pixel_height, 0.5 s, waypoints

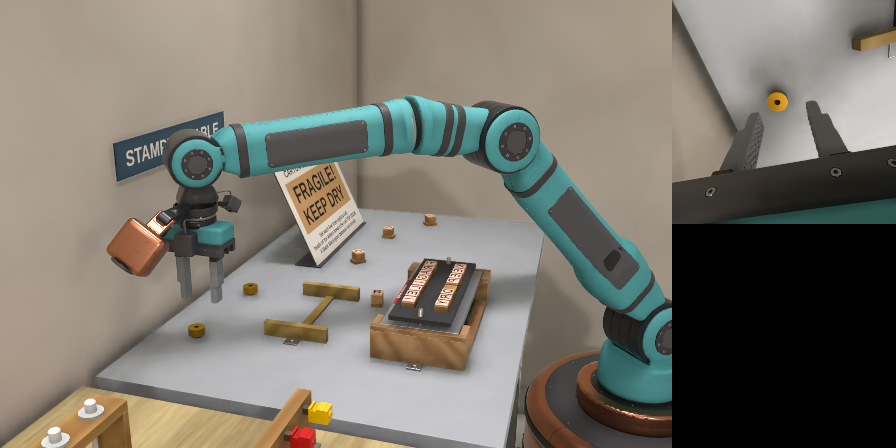R -226 449 1090, 0 100 0, 94 0 -35, 46. Camera 527, 0 29 96, 100 1 0

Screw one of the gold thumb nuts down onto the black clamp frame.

R195324020500496500500
